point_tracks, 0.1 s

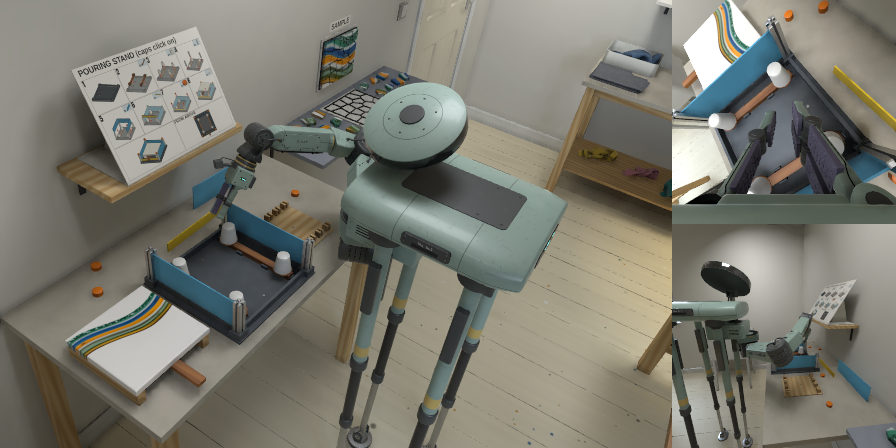R -337 -37 1709, -47 87 14, -40 -35 85, 20. Base. Camera 2085, 11 -78 -62
0: (238.2, 174.2, 1.692)
1: (221.4, 212.7, 1.692)
2: (218.3, 208.2, 1.726)
base: (0.000, 0.000, 0.000)

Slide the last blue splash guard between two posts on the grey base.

0: (238.2, 174.1, 1.692)
1: (221.4, 212.7, 1.692)
2: (218.3, 208.1, 1.726)
base: (0.000, -0.033, 0.000)
